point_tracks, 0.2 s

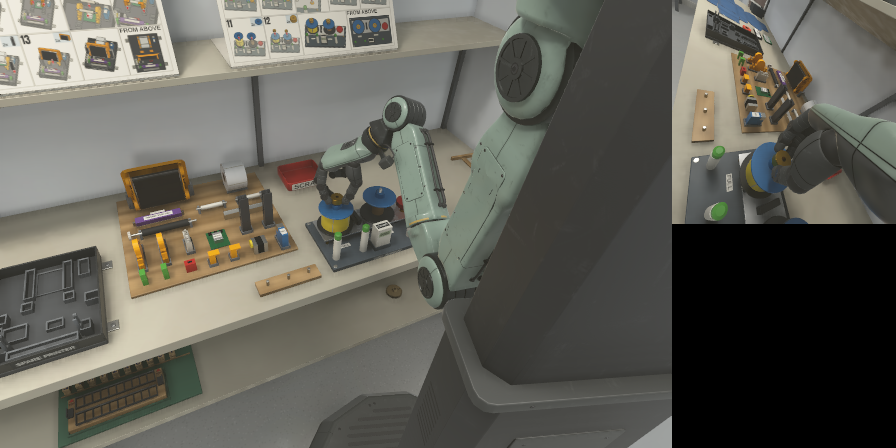R 4 -66 1008, -5 74 67, -96 -22 17, 20, tips 19 37 148, 32 75 150, 8 77 149, -14 49 71. Base. Camera 747, 6 -74 -67
0: (339.7, 153.7, 0.928)
1: (344.7, 197.6, 1.005)
2: (328.8, 194.1, 1.011)
3: (0.019, 0.037, 0.148)
4: (0.032, 0.075, 0.150)
5: (0.008, 0.077, 0.149)
6: (-0.014, 0.049, 0.071)
base: (0.000, 0.000, 0.000)

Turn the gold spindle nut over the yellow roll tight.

0: (339.7, 153.3, 0.928)
1: (341.5, 197.0, 1.004)
2: (331.9, 194.1, 1.011)
3: (0.023, 0.069, 0.136)
4: (0.028, 0.062, 0.144)
5: (0.007, 0.062, 0.143)
6: (-0.014, 0.050, 0.068)
